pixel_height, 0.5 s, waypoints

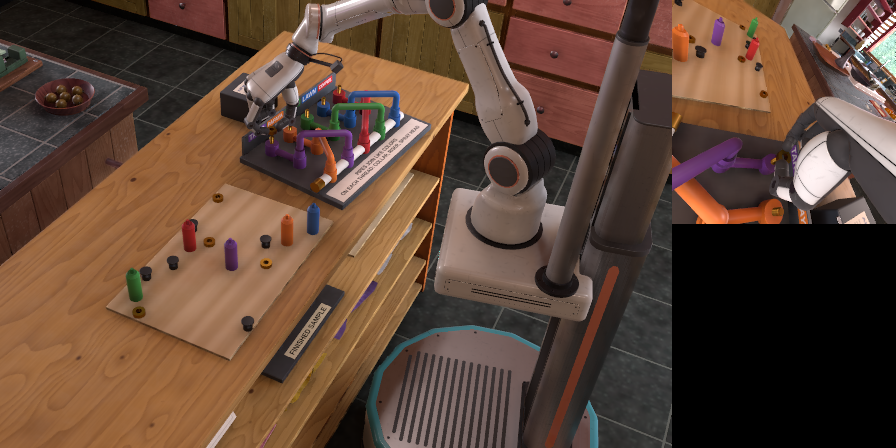R -107 1158 1671, -3 100 -1, -85 -3 -52, 7, tips 24 46 155, 25 84 156, 9 64 89, -15 61 80, -31 59 72. Base. Camera 1234, 3 65 76, 100 -5 0

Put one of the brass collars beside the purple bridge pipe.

R270132076500500500493t501515493i502486493m500499500r500500500l501500500 B500500500
